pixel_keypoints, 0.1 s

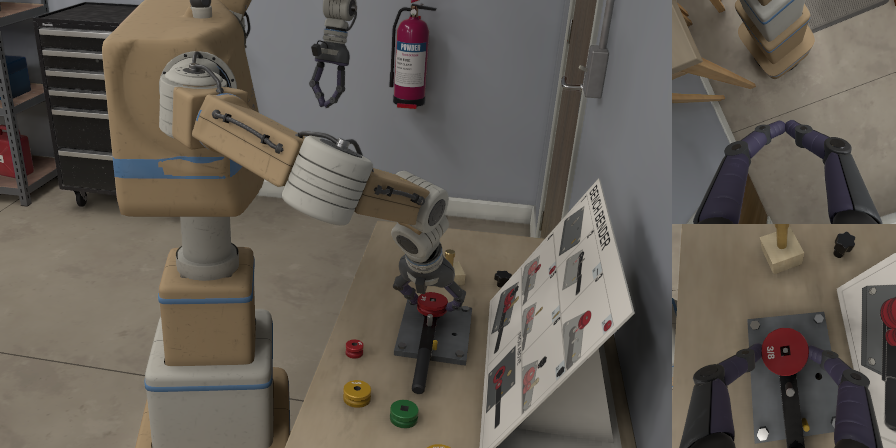R 170 138 1308, 18 55 81, 93 17 -32, 46, tips 0 -30 145, 0 32 146. L -26 -309 1863, -15 96 23, -86 -24 46, 0, tips 0 9 145, 0 -5 146. Base. Camera 1599, 1 -90 -43

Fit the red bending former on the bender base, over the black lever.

R588567502580614500608622504t500534486i500452477 L496245500t500498499i500503499 B500500500
